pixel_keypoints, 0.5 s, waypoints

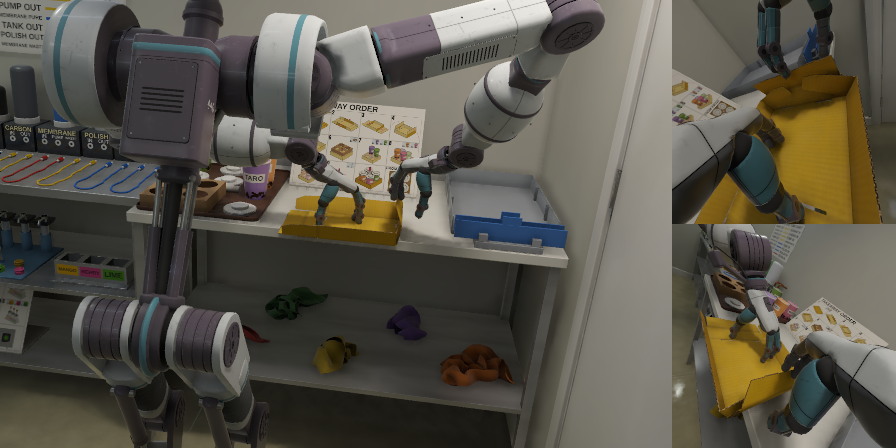R 193 -57 1729, -19 85 50, -56 -51 65, 72, tips 21 12 154, 30 106 155, 5 103 155. L 8 -11 1812, -6 93 37, -86 13 -48, 103, tips 21 4 153, 30 -119 155, 6 -120 153. Base. Camera 1452, 6 -93 -35

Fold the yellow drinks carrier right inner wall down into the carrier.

R584428511578495520554469504t500502499i499500500m501500500 L504439503484503503518496501t501500500m500501501 B500500500
